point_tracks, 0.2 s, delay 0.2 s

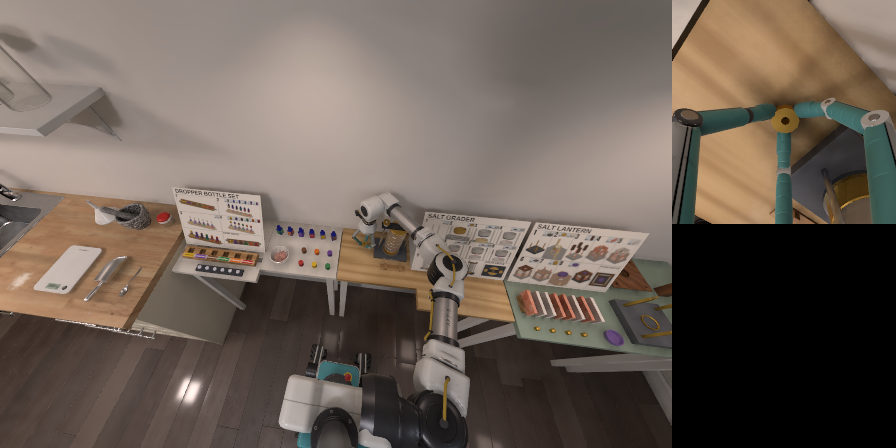R 144 99 1144, 0 57 82, 100 -6 4, 21, tips 0 -15 198, 15 9 199, -16 9 199. Base. Camera 1873, 0 -57 -82
0: (365.8, 229.7, 1.045)
1: (359.3, 242.7, 1.143)
2: (367.3, 242.2, 1.145)
3: (0.000, -0.015, 0.198)
4: (0.015, 0.009, 0.199)
5: (-0.016, 0.009, 0.199)
base: (0.000, 0.000, 0.000)

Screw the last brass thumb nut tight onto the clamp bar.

0: (366.0, 226.6, 0.990)
1: (360.7, 240.8, 1.087)
2: (365.8, 239.8, 1.090)
3: (0.000, 0.003, 0.192)
4: (-0.010, -0.006, 0.188)
5: (0.008, -0.004, 0.188)
